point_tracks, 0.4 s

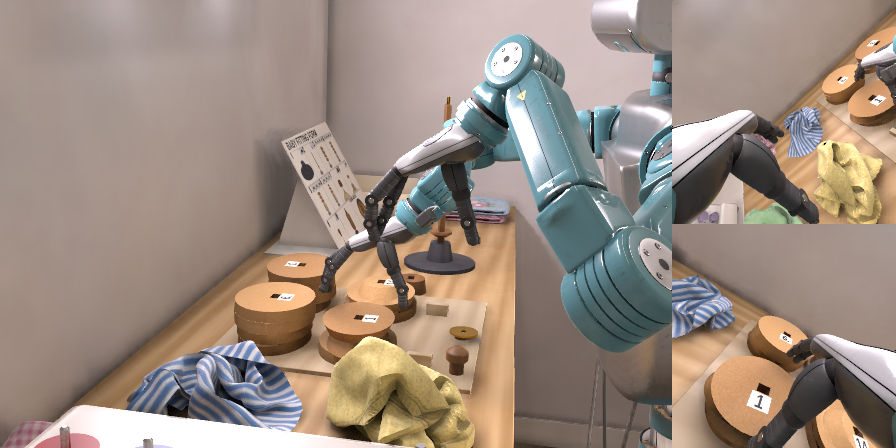R 44 116 1281, -13 99 8, -91 -16 38, 96, tips 15 -20 119, 22 114 119, 4 114 121. L 107 10 969, -2 97 24, 98 7 -21, 96, tips 15 12 123, 21 -106 124, 4 -106 125. Base. Camera 1289, 2 -97 -24
0: (372.5, 221.2, 1.270)
1: (396.2, 301.8, 1.258)
2: (329.6, 288.1, 1.303)
3: (0.015, -0.020, 0.119)
4: (0.022, 0.114, 0.119)
5: (0.004, 0.114, 0.121)
10: (428.1, 132.9, 0.940)
11: (471.3, 234.9, 0.957)
12: (376.1, 227.7, 0.981)
13: (0.015, 0.012, 0.123)
14: (0.021, -0.106, 0.124)
15: (0.004, -0.106, 0.125)
base: (0.000, 0.000, 0.000)

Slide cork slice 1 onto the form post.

0: (372.1, 243.4, 1.279)
1: (394.1, 324.1, 1.265)
2: (329.9, 308.5, 1.315)
3: (0.015, -0.021, 0.119)
10: (428.0, 133.0, 0.940)
11: (471.2, 235.0, 0.957)
12: (376.1, 227.8, 0.981)
